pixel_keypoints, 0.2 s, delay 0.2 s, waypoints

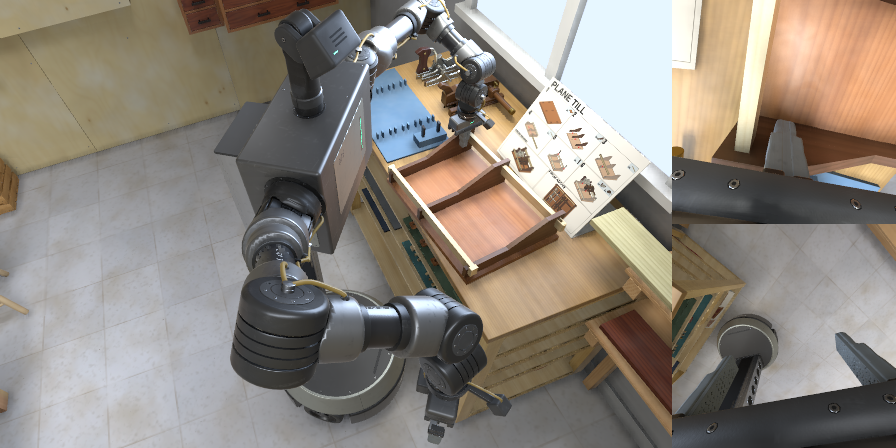R 187 323 839, 9 61 79, -30 77 -56, 110. L 434 -277 1592, 10 61 79, -90 40 -20, 0. Base. Camera 1216, -9 -61 -79

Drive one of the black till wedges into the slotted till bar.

R609733499 L630310474619358474631350477 B500500500
